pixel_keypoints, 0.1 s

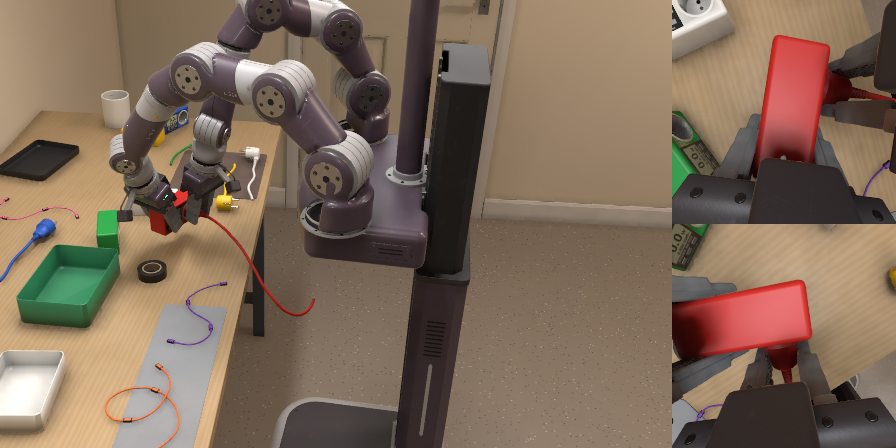R -309 -23 1716, -24 78 58, 50 -42 76, 30. L -377 -7 1700, 18 59 79, 86 30 -42, 49. Base. Camera 1766, 4 -86 -51

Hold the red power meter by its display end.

R370417499357488501368478497 L310443500340500501320487499 B500500500
